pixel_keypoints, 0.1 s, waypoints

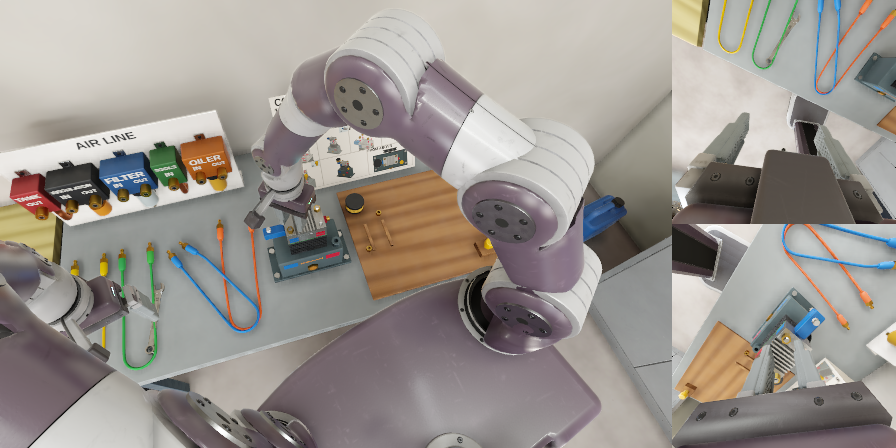R -91 -8 772, 0 48 88, -92 -34 19, 30. L -341 164 575, 0 48 88, 85 -46 25, 94. Base. Camera 906, 0 -48 -88

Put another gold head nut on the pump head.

R486412526499465526477461519 L235622500318626500246683500 B500500500
